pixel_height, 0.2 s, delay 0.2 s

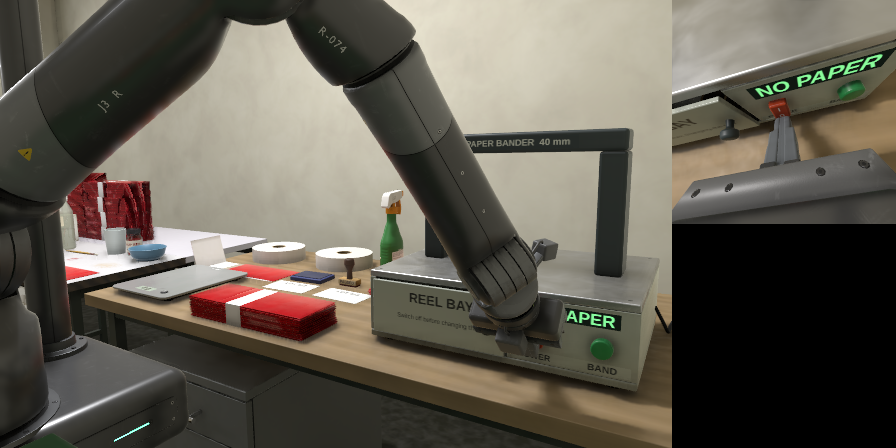R 273 288 706, 42 68 60, 82 1 -58, 0. Camera 343, 0 14 99, 100 2 0

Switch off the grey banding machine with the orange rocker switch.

R531348050500500500540
